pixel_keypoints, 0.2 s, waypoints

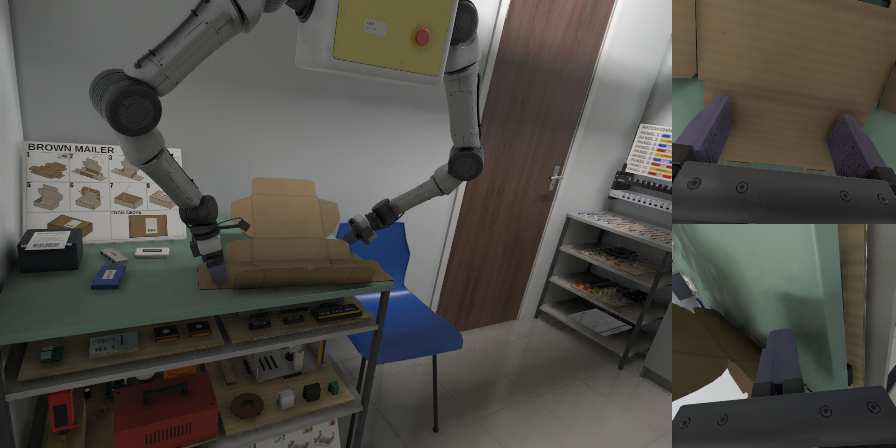R 32 62 1379, -80 59 -7, 50 73 47, 0. L -317 121 1084, 16 90 41, 33 34 -88, 94. Base. Camera 1332, 13 -94 -31

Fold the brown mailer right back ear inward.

R532498494502524493506534496 L369512503385586500381556506 B500500500
